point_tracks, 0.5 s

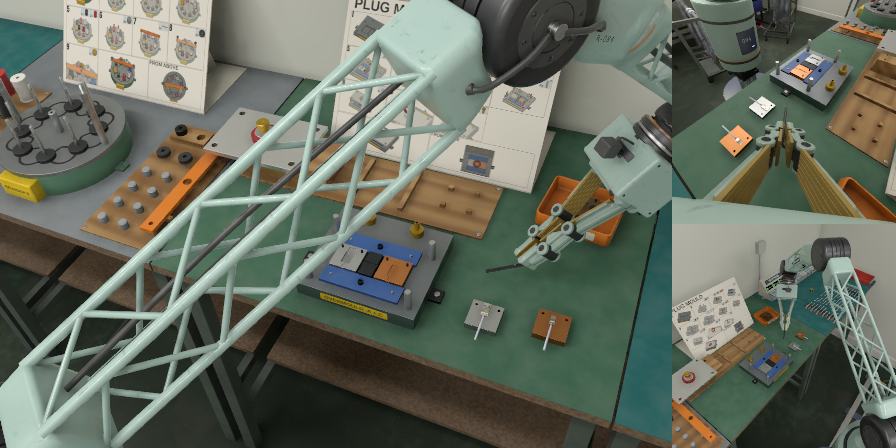R 313 46 1071, -60 65 47, -12 -65 75, 5. Base. Camera 1672, -9 -69 -72
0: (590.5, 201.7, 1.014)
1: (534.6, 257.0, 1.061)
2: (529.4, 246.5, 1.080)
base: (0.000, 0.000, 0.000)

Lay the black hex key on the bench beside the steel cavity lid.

0: (591.0, 216.2, 1.029)
1: (532.5, 266.2, 1.080)
2: (528.2, 257.0, 1.094)
